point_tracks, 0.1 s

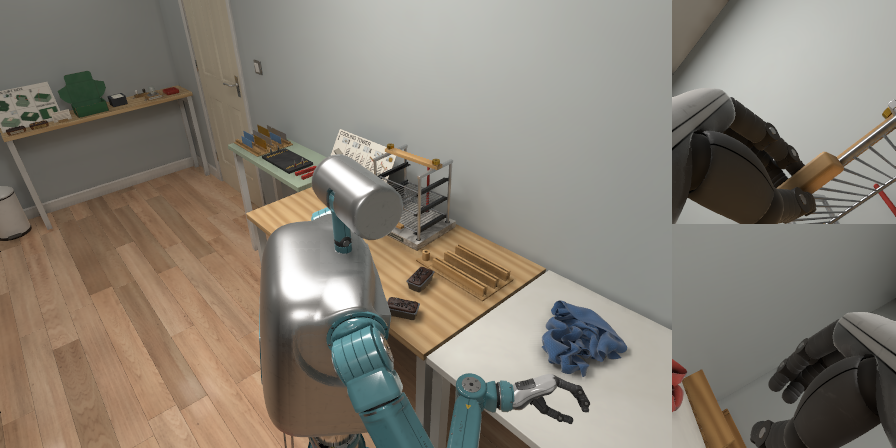R 519 408 1024, 81 59 -5, 55 -79 -27, 28, tips 15 25 125, 21 69 126, 5 68 125. L 100 -85 1752, 75 -22 62, -4 93 38, 9, tips 16 -30 125, 23 -53 125, 4 -55 124. Base. Camera 1871, -8 -85 -52
0: (527.3, 376.9, 1.031)
1: (565.6, 417.7, 1.031)
2: (580.8, 402.5, 1.018)
3: (0.015, 0.025, 0.125)
4: (0.021, 0.069, 0.126)
5: (0.005, 0.068, 0.125)
10: (337.8, 206.5, 1.677)
11: (361.6, 203.8, 1.757)
12: (362.1, 196.4, 1.746)
13: (0.016, -0.030, 0.125)
14: (0.023, -0.053, 0.125)
15: (0.004, -0.055, 0.124)
base: (0.000, 0.000, 0.000)

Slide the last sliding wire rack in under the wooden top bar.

0: (527.4, 377.0, 1.031)
1: (565.6, 417.7, 1.031)
2: (580.8, 402.6, 1.018)
10: (343.2, 205.4, 1.688)
11: (366.5, 201.2, 1.767)
12: (366.7, 196.1, 1.759)
13: (0.019, -0.053, 0.118)
14: (0.020, -0.040, 0.119)
15: (0.005, -0.051, 0.122)
